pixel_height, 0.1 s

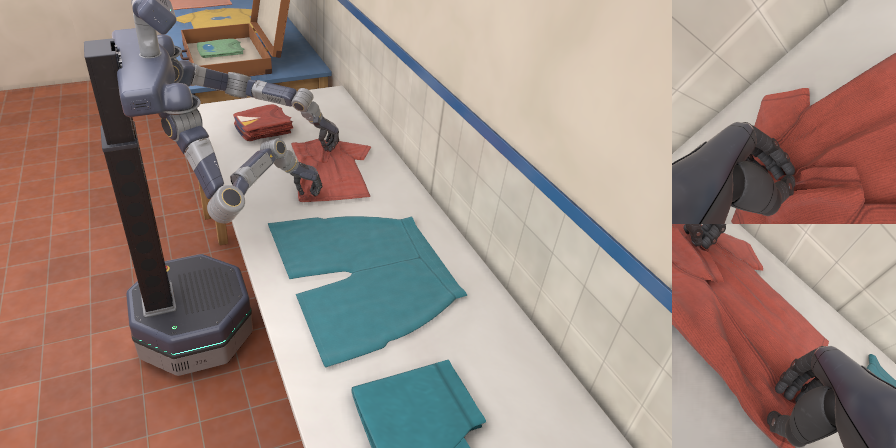R -86 1207 1737, 2 100 1, 94 -3 33, 22, tips 15 28 125, 21 65 125, 5 65 125, -13 65 122, -27 67 110. L -16 1198 2025, -9 100 -3, -94 -9 -32, 0, tips 16 -43 121, 21 -57 124, 4 -59 124, -13 -56 122, -28 -58 109. Base. Camera 1226, 1 62 79, 100 -1 0

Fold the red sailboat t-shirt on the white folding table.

R306190018500500500501t499500500i500500500m499500500r500500500l500500500 L326147027t500496499i499504499m500502500r500500500l500500500
